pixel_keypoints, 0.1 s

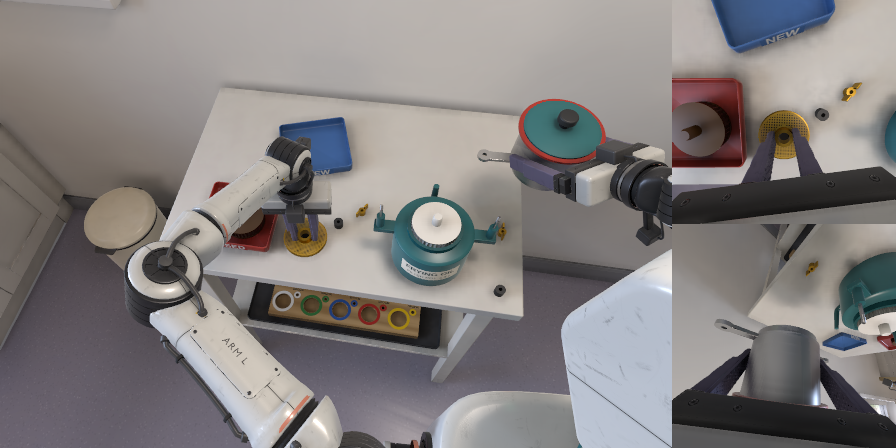R 366 -126 807, -28 -38 88, -93 34 -15, 114. L -66 21 995, 5 49 87, 100 0 -6, 31. Base. Camera 890, -5 -49 -87

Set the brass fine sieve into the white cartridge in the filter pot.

R765419498741373497679406499 L462468496474512497464512495 B500500500
